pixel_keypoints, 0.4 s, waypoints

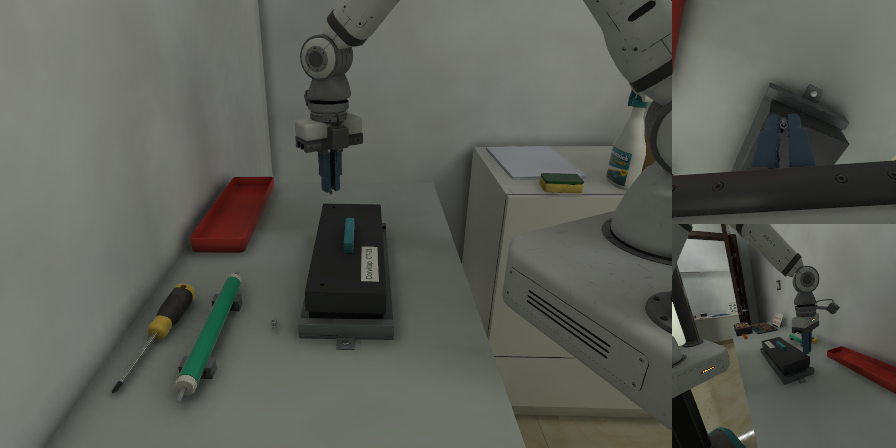R -10 -73 898, 2 91 42, 89 -21 40, 8. Base. Camera 422, -2 -90 -43

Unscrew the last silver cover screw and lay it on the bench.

R489347548486439555495440536
